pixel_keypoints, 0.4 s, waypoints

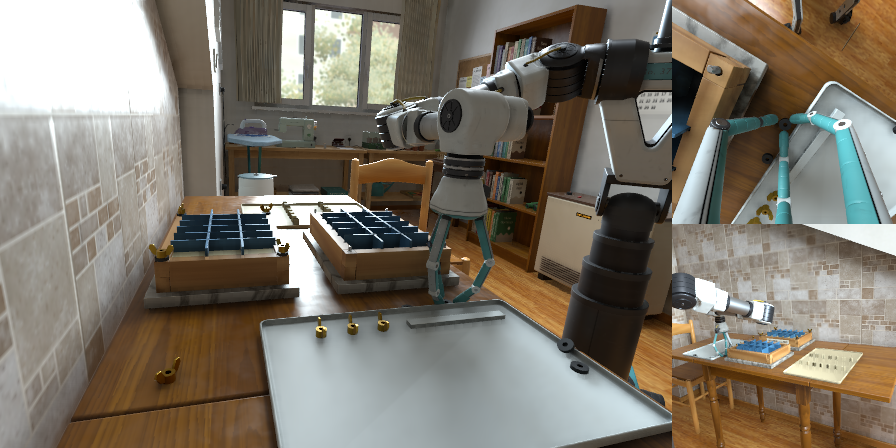R 183 123 643, -5 96 26, 27 26 -93, 22, tips 0 -17 199, 15 8 199, -15 8 199. Base. Camera 288, 5 -96 -26

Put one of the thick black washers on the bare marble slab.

R617504500603601494613614507t500506499i494496499m505496499 B500500500
